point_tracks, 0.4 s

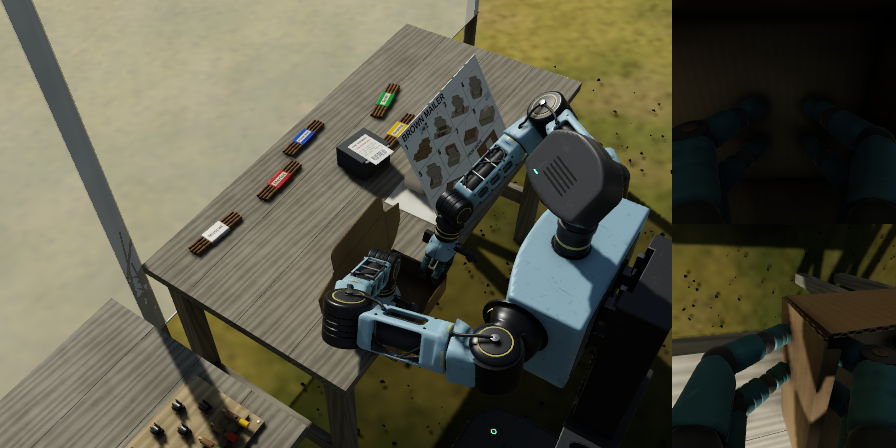R 248 133 1824, -14 78 61, -54 45 -71, 4, tips 18 -1 128, 19 20 129, -19 20 129, -19 -1 128. L 117 237 1760, 6 66 75, -58 63 -52, 30, tips 19 23 132, 19 -23 131, -19 -23 131, -19 23 131. Base. Camera 1495, -6 -66 -75
0: (443.4, 239.1, 1.750)
1: (434.3, 272.8, 1.832)
2: (430.1, 277.6, 1.815)
3: (0.018, -0.001, 0.128)
4: (0.019, 0.020, 0.129)
5: (-0.019, 0.020, 0.129)
6: (-0.019, -0.001, 0.128)
10: (382.1, 290.5, 1.671)
11: (377.1, 326.5, 1.748)
12: (388.0, 312.3, 1.773)
13: (0.019, 0.023, 0.132)
14: (0.019, -0.023, 0.131)
15: (-0.019, -0.023, 0.131)
16: (-0.019, 0.023, 0.131)
base: (0.000, 0.000, 0.000)

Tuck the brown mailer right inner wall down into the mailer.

0: (443.0, 238.2, 1.749)
1: (433.5, 272.6, 1.829)
2: (430.0, 276.5, 1.815)
3: (0.018, 0.014, 0.120)
4: (0.019, 0.000, 0.120)
5: (-0.019, -0.002, 0.120)
6: (-0.019, 0.023, 0.110)
10: (382.4, 277.2, 1.645)
11: (377.0, 314.2, 1.723)
12: (389.0, 298.6, 1.749)
13: (0.019, 0.024, 0.131)
14: (0.019, -0.025, 0.132)
15: (-0.019, -0.024, 0.132)
16: (-0.019, 0.022, 0.131)
